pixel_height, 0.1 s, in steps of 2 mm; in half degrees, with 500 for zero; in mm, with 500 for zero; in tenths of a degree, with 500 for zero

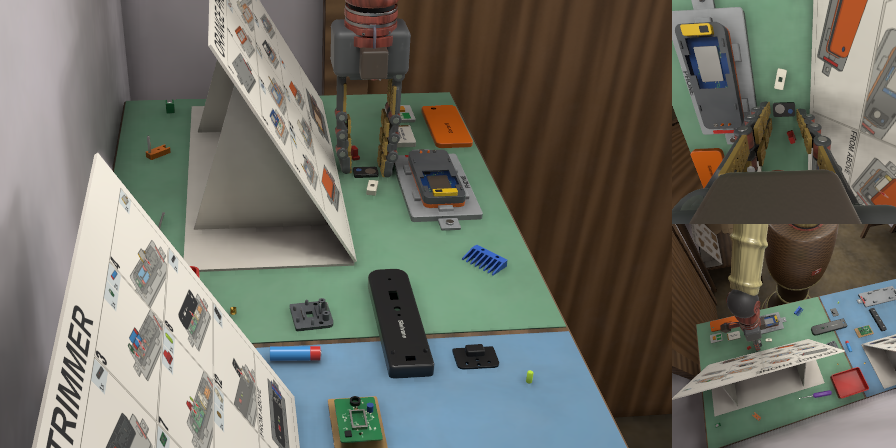R 52 595 1112, 0 100 -1, -99 0 -10, 39. Base. Camera 1418, 1 53 85, 100 -2 0

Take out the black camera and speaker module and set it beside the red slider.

R368135428500500500497 B500500500
